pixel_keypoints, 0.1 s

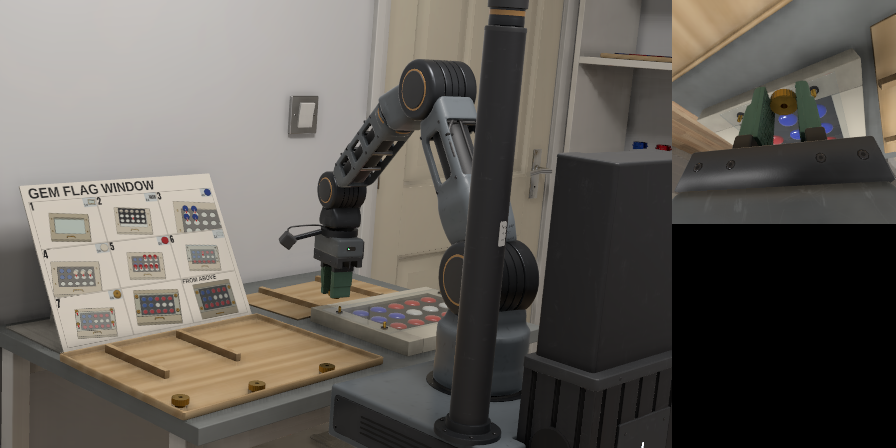R -1 122 1930, -6 98 17, -48 -18 86, 25. Base. Camera 561, 7 -98 -18

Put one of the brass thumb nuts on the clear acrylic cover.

R507503517508598519497591515 B500500500
